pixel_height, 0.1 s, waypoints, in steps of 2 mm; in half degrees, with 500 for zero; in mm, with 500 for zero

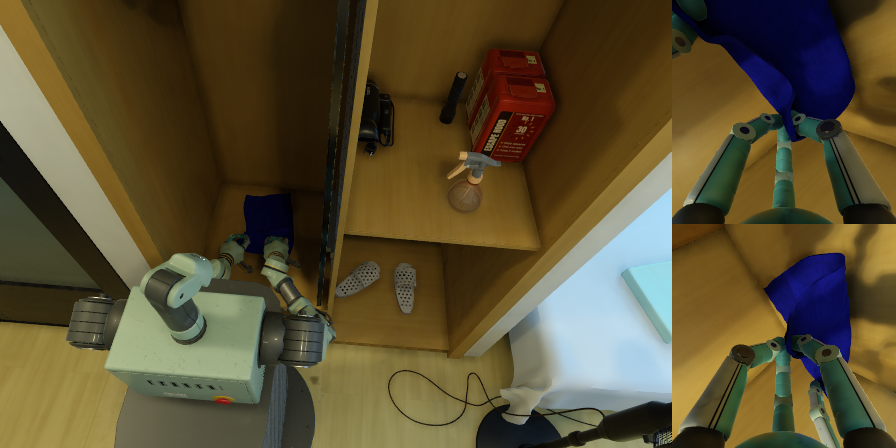R -133 1452 873, -6 56 83, -85 40 -33, 0, tips 0 -5 147, 8 8 149, -6 2 147. L -264 1468 887, 24 44 86, -12 90 -43, 0, tips 0 9 148, 3 -6 147, -6 -3 148. Camera 2003, 5 83 55, 100 -6 0

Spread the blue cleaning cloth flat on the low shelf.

R278254258496494502545t500529478i462476463m535481466 L244251252498502500546t500467477i467523465m537521464
